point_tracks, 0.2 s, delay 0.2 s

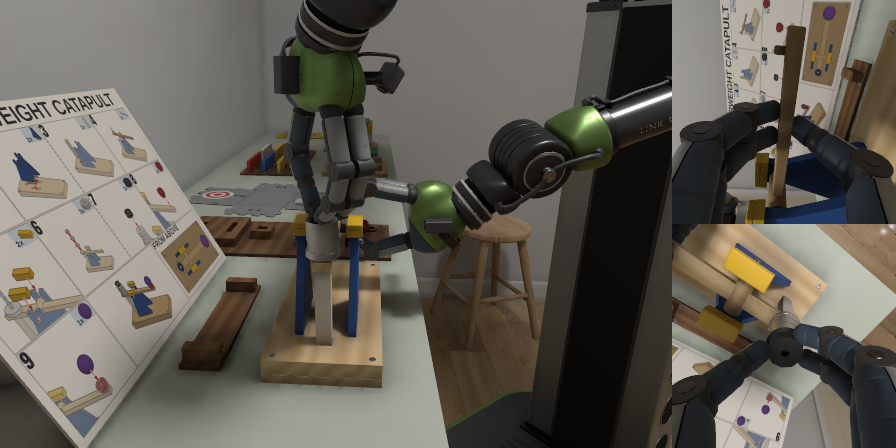R -13 -22 486, -1 95 31, 58 26 -78, 18, tips 0 -19 145, 12 15 146, -12 17 147. L 5 -7 631, -100 1 7, 3 95 31, 5, tips 0 12 145, 12 -10 147, -12 -10 147. Base. Camera 1069, 0 -95 -31
0: (321.7, 69.7, 0.449)
1: (311.0, 196.3, 0.501)
2: (333.3, 205.1, 0.471)
3: (0.000, -0.019, 0.145)
4: (0.012, 0.015, 0.146)
5: (-0.012, 0.017, 0.147)
10: (436.6, 216.0, 0.622)
11: (339.1, 226.6, 0.634)
12: (338.5, 207.3, 0.627)
13: (0.000, 0.012, 0.145)
14: (0.012, -0.010, 0.147)
15: (-0.012, -0.010, 0.147)
base: (0.000, 0.000, 0.000)

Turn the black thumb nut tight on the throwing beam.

0: (320.3, 68.5, 0.448)
1: (302.9, 195.7, 0.499)
2: (340.9, 203.4, 0.473)
3: (0.000, -0.023, 0.145)
4: (0.012, 0.020, 0.146)
5: (-0.012, 0.022, 0.147)
10: (436.5, 216.0, 0.622)
11: (339.1, 224.8, 0.634)
12: (338.6, 209.4, 0.628)
13: (0.000, 0.002, 0.141)
14: (0.012, -0.001, 0.143)
15: (-0.012, -0.001, 0.143)
